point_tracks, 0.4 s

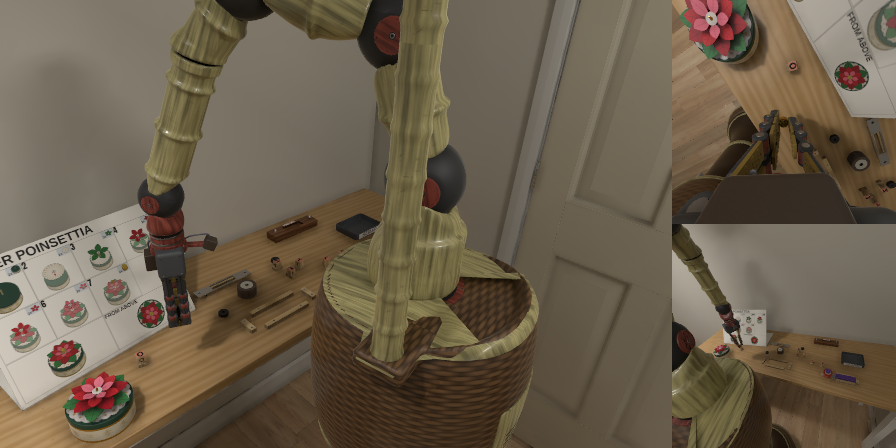R -334 192 1044, -3 88 48, -34 -46 82, 13. Camera 1612, 4 -88 -47
0: (170.9, 266.0, 0.987)
1: (178.5, 318.1, 1.030)
2: (177.4, 308.5, 1.058)

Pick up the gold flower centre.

0: (124.7, 291.4, 0.915)
1: (135.5, 344.1, 0.964)
2: (133.4, 337.9, 0.979)
